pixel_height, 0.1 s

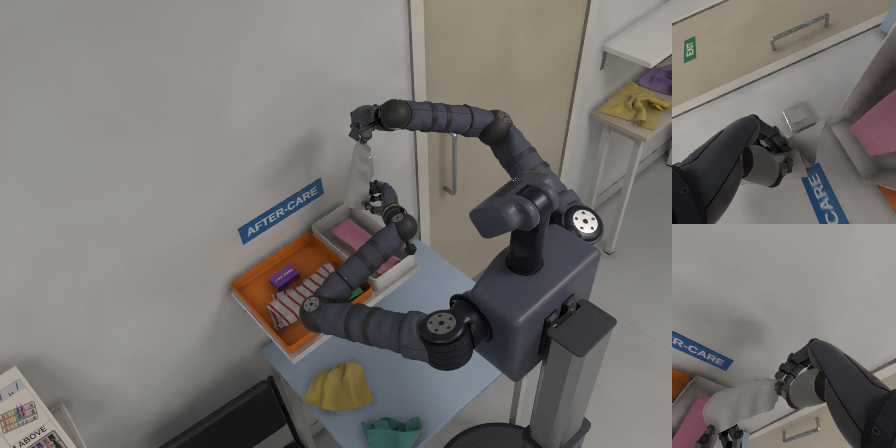R -65 1035 1328, -14 96 24, -50 -28 82, 0, tips 15 41 123, 21 56 126, 4 55 125, -13 50 122, -27 53 109. L -70 1233 1290, -80 31 51, -54 0 -84, 4, tips 16 -40 122, 21 -58 124, 4 -61 124, -12 -59 122, -28 -61 109. Base. Camera 1763, -9 71 70, 99 13 0

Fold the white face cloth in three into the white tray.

R360138728500500500501t501508497i499494498m500498499r500500500l500500500 L365201530500500500498t500499500i500501500m500501500r500501500l500501500 B500500500
